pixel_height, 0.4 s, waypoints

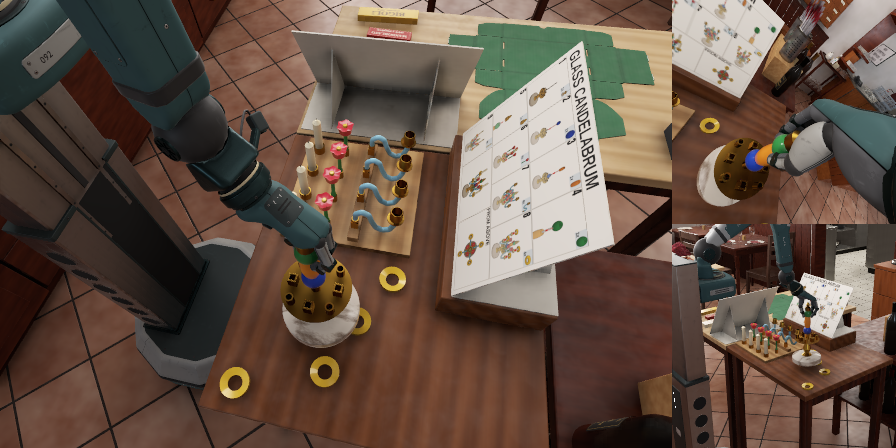R -63 507 259, 0 100 0, 85 0 -52, 21, tips 16 29 124, 22 64 125, 3 65 126. Base. Camera 799, -4 86 52, 100 5 0

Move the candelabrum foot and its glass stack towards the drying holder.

R268226298500499500485t502526490i499484494m501490496 B500500500
